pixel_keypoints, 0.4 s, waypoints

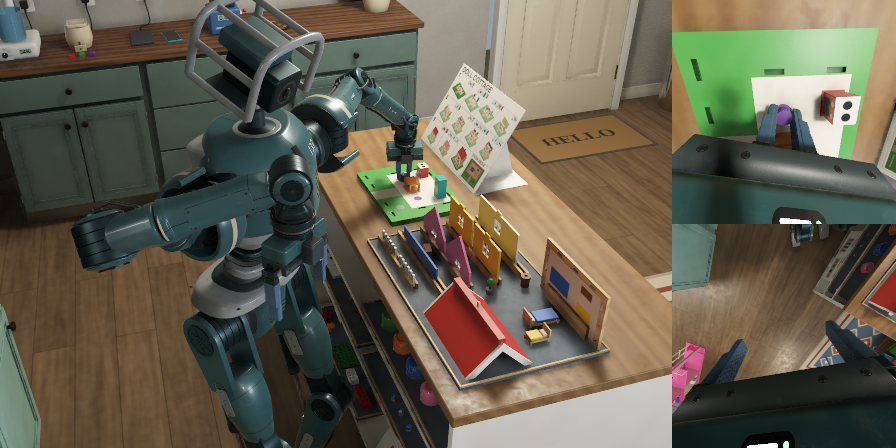R -61 111 1229, 3 84 54, 56 -46 69, 110. L 216 -157 2419, 2 74 67, 100 -5 2, 19. Base. Camera 1213, -2 -84 -54

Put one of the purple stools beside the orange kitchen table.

R457509500437633500484571500 L567382501569427501563428501 B500500500
